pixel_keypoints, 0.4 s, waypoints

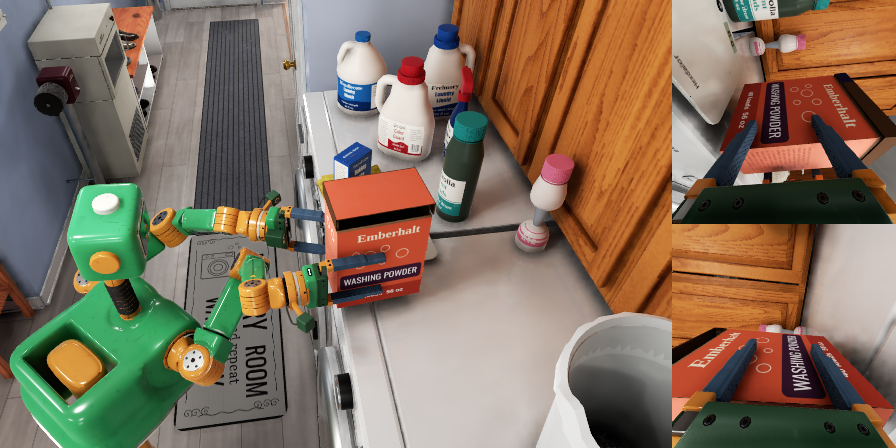R 77 94 955, 97 -16 18, -1 72 70, 80. L -1 23 1032, 98 13 -15, -1 -72 -70, 80. Camera 2240, -1 -71 -70

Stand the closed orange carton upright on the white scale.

R480559538542517537539568535 L443485527498471526499523524
